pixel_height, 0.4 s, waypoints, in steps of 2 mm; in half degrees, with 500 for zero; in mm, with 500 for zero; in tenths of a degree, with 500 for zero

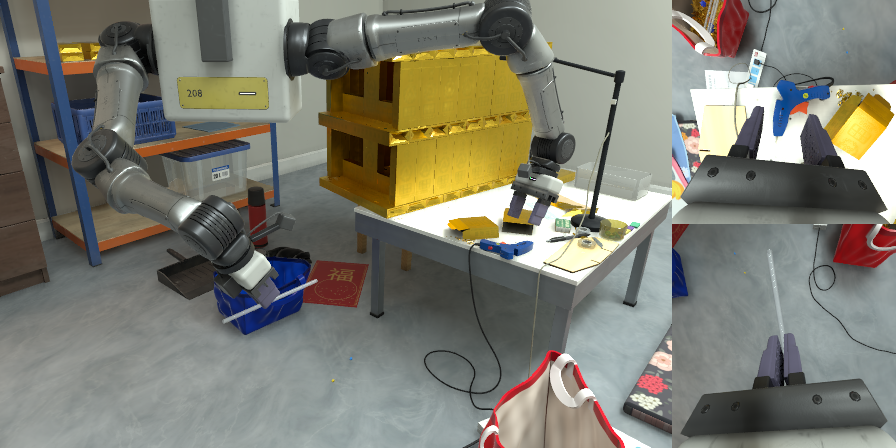R -124 438 754, 37 86 34, 68 0 -73, 5. L 446 438 1114, -33 92 -22, -56 0 83, 47. Base. Camera 936, 0 38 93, 100 1 0

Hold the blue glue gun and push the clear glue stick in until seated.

R266293249500498501495 L525215248498507503500 B500500500
